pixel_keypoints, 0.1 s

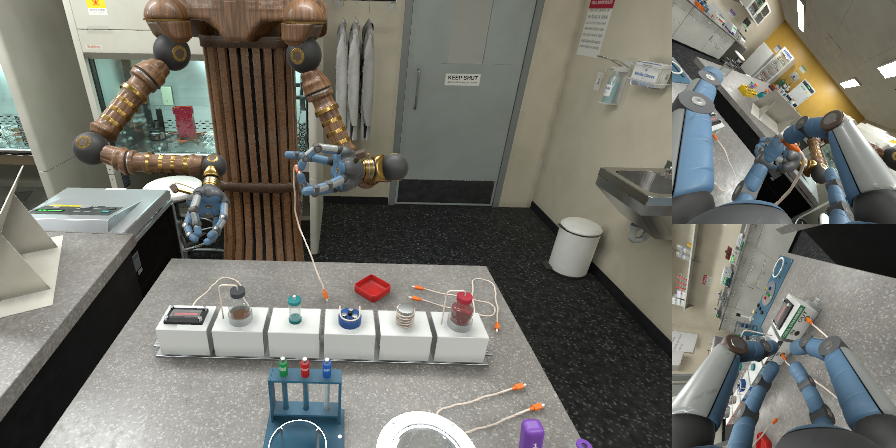R -398 34 1205, 5 82 -57, 27 54 80, 30, tips 0 -25 179, 25 0 179, 0 25 179, -25 0 179. L -102 -140 1076, -95 8 -29, 9 -85 -52, 6, tips 0 13 162, 116 0 177, 0 -13 163, -115 0 177. Base. Camera 812, 2 -88 -47

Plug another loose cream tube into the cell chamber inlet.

R376465502370507505378517499t500500500i500500499m500500500r499500500 L497440517455437525454445521t500491493i500500500m497513491r500500500 B500500500
